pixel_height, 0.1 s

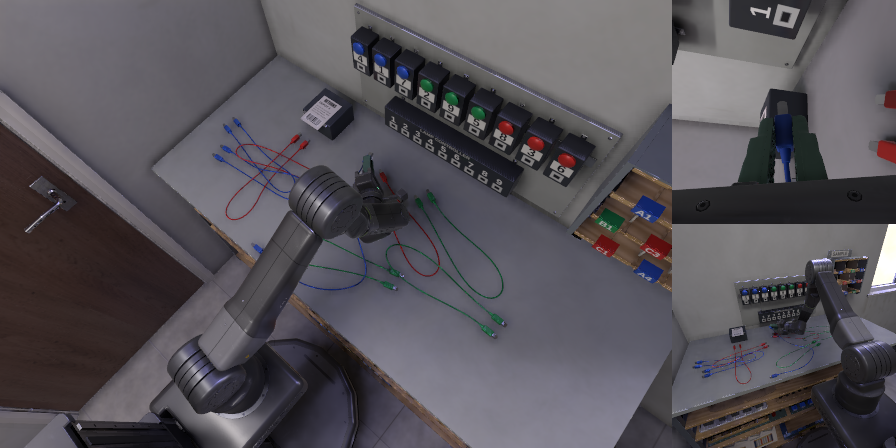R -31 1054 696, -2 15 99, 29 95 -14, 13. Base. Camera 1145, -11 90 43, 99 12 0

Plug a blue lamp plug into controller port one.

R381151086512512521487 B500500500
